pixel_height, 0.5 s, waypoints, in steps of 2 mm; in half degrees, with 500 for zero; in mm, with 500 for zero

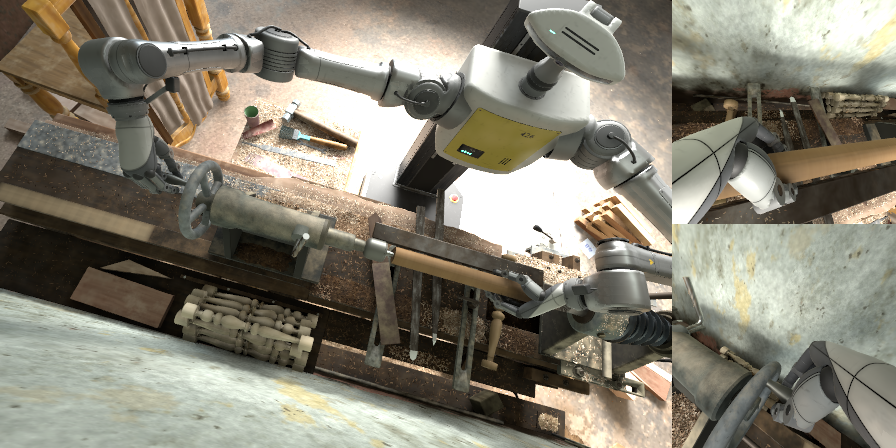R -268 664 297, 25 96 -11, -8 -9 -99, 5, tips 16 34 134, 17 65 136, 7 47 79, -11 43 72. L 470 748 112, -53 57 63, 19 -64 74, 25, tips 15 -30 134, 25 -73 136, 6 -69 135, -11 -64 131. Camera 1717, 11 95 31, 99 -11 0

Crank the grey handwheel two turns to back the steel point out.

R178178523500500500495t501509498i502488497m500500500r500500499 L494280485500500500483t501493499i499507498m500501500r500499500
